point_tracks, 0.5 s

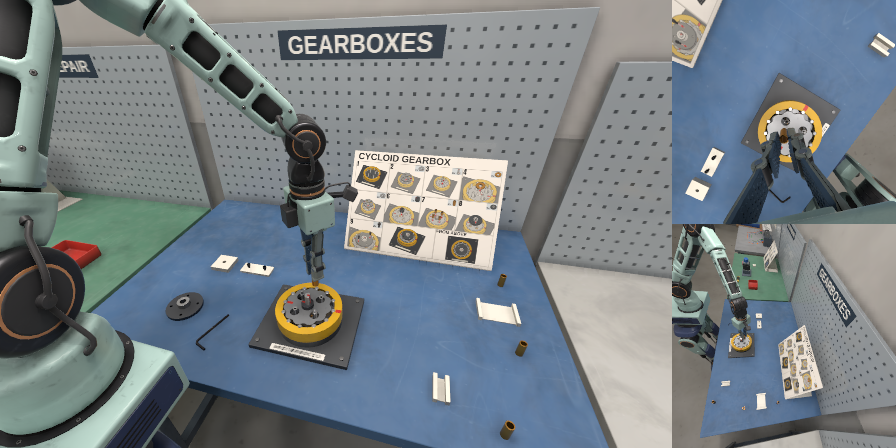R -46 95 654, 3 84 54, 50 46 -73, 14. Base. Camera 584, -3 -84 -54
0: (309.3, 219.9, 0.589)
1: (310.1, 263.0, 0.666)
2: (317.2, 271.9, 0.642)
base: (0.000, 0.000, 0.000)

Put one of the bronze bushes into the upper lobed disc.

0: (315.0, 232.1, 0.602)
1: (316.1, 273.8, 0.677)
2: (321.9, 281.2, 0.657)
